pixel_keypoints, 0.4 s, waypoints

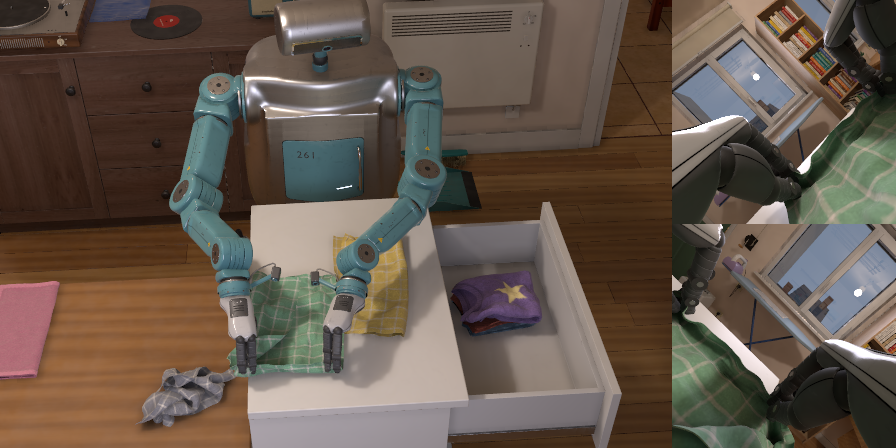R -169 276 1790, 5 94 35, 11 34 -93, 0, tips 15 39 125, 22 50 126, 4 48 126. L -7 272 1787, -9 99 13, 18 -12 98, 0, tips 14 -38 126, 22 -50 125, 4 -50 125. Base. Camera 1600, -2 -76 -65

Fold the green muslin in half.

R407626499413702505413717494t501488498i499517499m500517499 L501617499497703505493711493t502510499i498485499m500484500
